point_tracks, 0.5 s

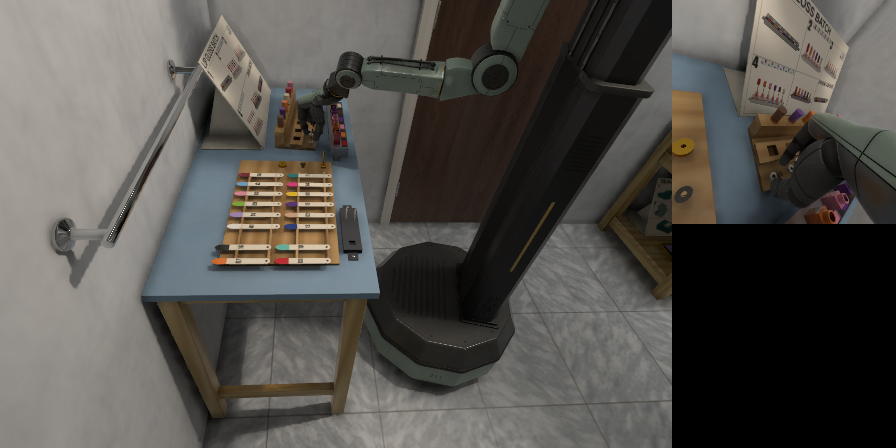R -77 -284 1152, -7 72 69, -68 -54 49, 11, tips 19 35 149, 21 78 150, 8 52 89, -13 48 80. Base. Camera 1415, 6 -72 -69
0: (311.1, 95.0, 1.069)
1: (313.5, 134.0, 1.145)
2: (307.0, 129.8, 1.160)
3: (0.019, 0.035, 0.149)
4: (0.021, 0.078, 0.150)
5: (0.008, 0.052, 0.089)
6: (-0.013, 0.048, 0.080)
base: (0.000, 0.000, 0.000)

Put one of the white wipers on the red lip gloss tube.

0: (310.9, 101.3, 1.083)
1: (312.5, 138.9, 1.161)
2: (307.8, 135.8, 1.172)
3: (0.020, 0.043, 0.147)
4: (0.022, 0.070, 0.148)
5: (0.008, 0.052, 0.087)
6: (-0.014, 0.048, 0.078)
